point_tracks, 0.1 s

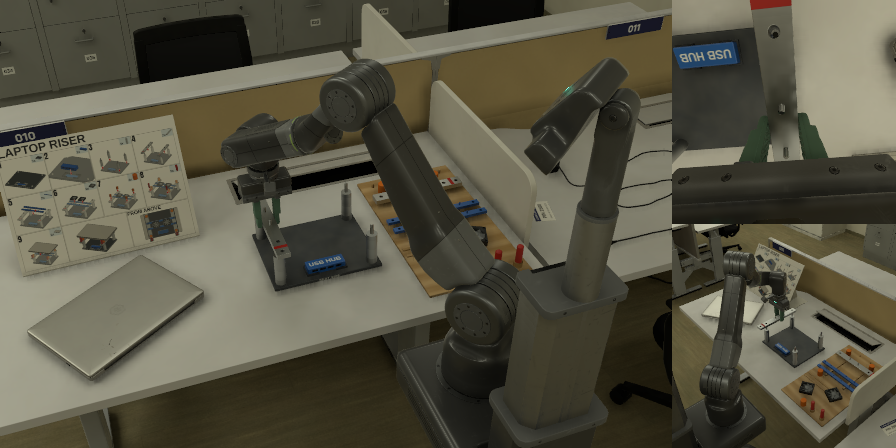R -155 -10 1805, 2 79 61, -95 21 -25, 29. Base. Camera 1213, -2 -79 -61
0: (262.8, 174.8, 1.731)
1: (277.2, 216.3, 1.811)
2: (256.1, 220.9, 1.799)
base: (0.000, 0.000, 0.000)

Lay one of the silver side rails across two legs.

0: (262.9, 176.6, 1.735)
1: (275.5, 218.3, 1.813)
2: (258.0, 222.2, 1.803)
